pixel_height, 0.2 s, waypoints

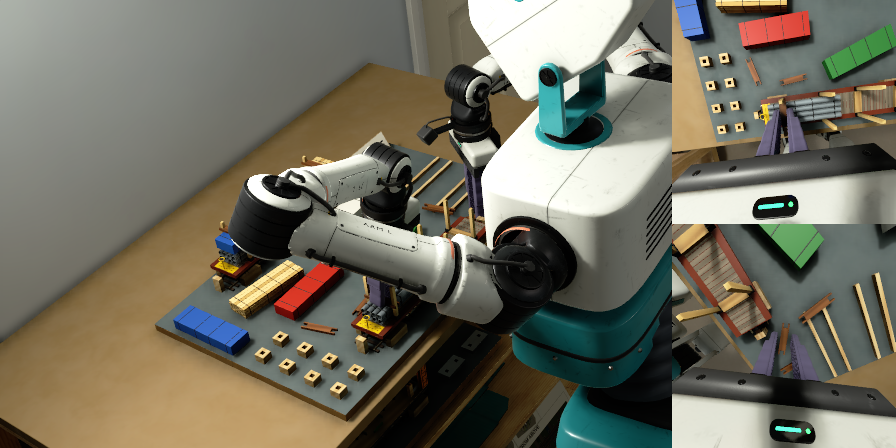R 81 1174 1604, 0 100 0, -24 0 97, 25. L -98 1114 1333, -14 98 11, 62 0 78, 12. Base. Camera 1203, -9 58 81, 99 15 0

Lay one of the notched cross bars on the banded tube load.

R478210029500500500475 L381293089500500500515
